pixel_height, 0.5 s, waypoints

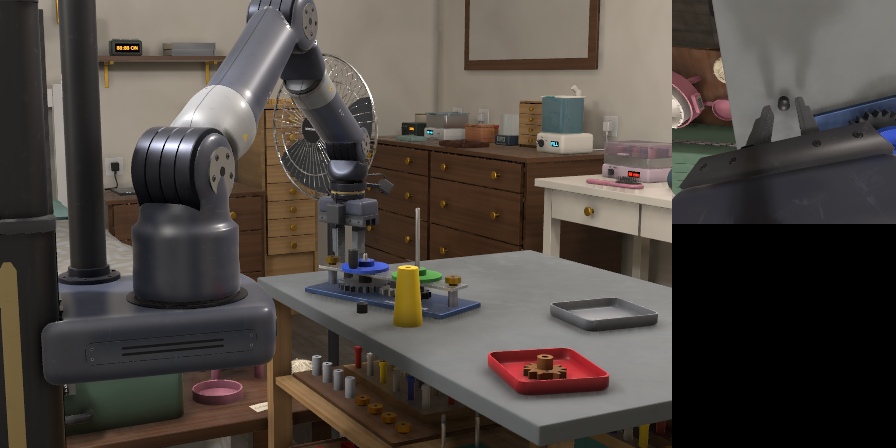R 22 356 1809, 1 100 0, 74 0 -67, 34. Base. Camera 389, 0 16 99, 100 1 0

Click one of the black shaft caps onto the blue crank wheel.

R348271013501501500500 B500500500
